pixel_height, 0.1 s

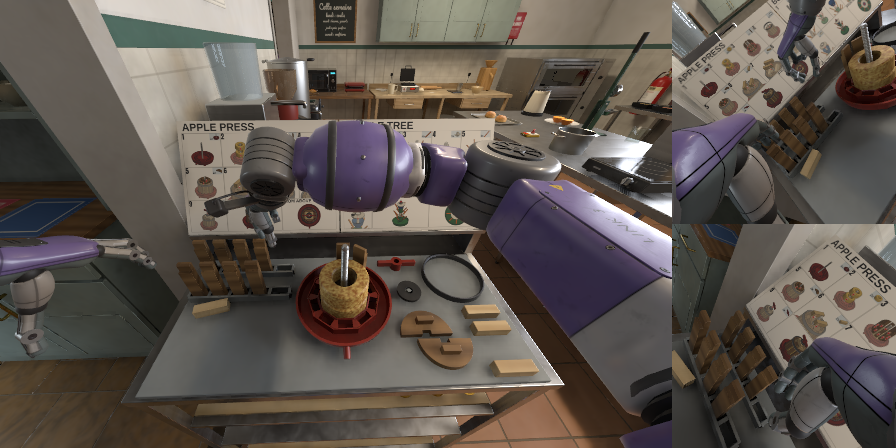R -145 314 360, 5 100 2, -55 1 84, 23, tips 15 28 125, 24 65 125, 6 66 125, -10 40 66. L -339 288 189, 0 100 0, -30 -1 -95, 96, tips 15 24 116, 21 -118 116, 4 -118 118, -13 -119 114. Base. Head -12 38. Camera 517, 0 61 79, 100 0 0

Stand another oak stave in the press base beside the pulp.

R250249171500547504501t500499499i500499500m500499500r500500499 L102299230500500500500t499500500i500500500m499500500r500500500 B500500500 E500500
